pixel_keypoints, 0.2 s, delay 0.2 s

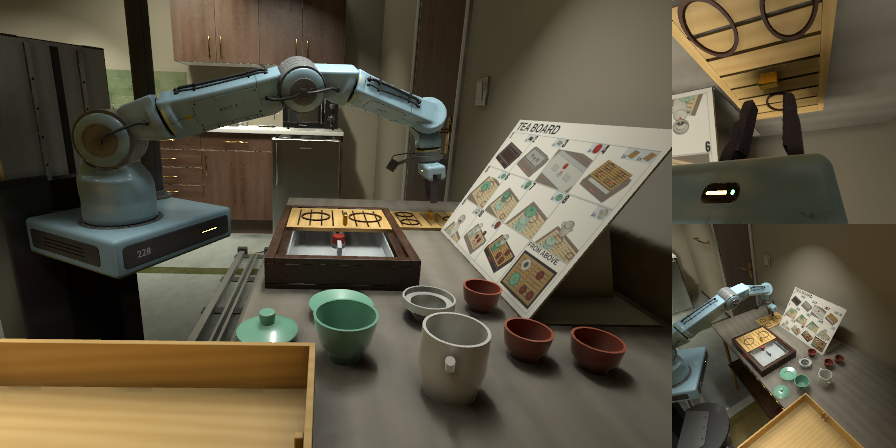R 243 -75 1033, 10 95 29, -3 -28 96, 31. Base. Camera 1098, 3 -96 -28

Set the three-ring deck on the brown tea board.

R590394503596467499589459506 B500500500
